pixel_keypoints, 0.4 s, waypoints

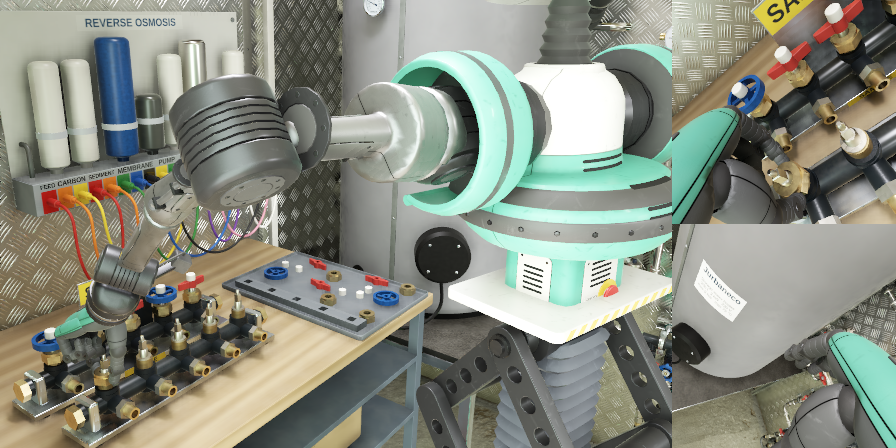R 448 -302 1241, -1 95 31, -13 -31 94, 96, tips 15 -12 123, 21 106 124, 4 106 125, -13 107 122, -28 104 102. L -340 218 922, -1 95 33, 81 20 -56, 15, tips 16 -27 124, 15 -68 125, 7 -45 63, -10 -42 56, -22 -41 51. Base. Camera 597, 1 -95 -32

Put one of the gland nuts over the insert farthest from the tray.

R731177500 L260610501279726498261712503t500508500i500493500m500500502r500500500l501500500 B500500500
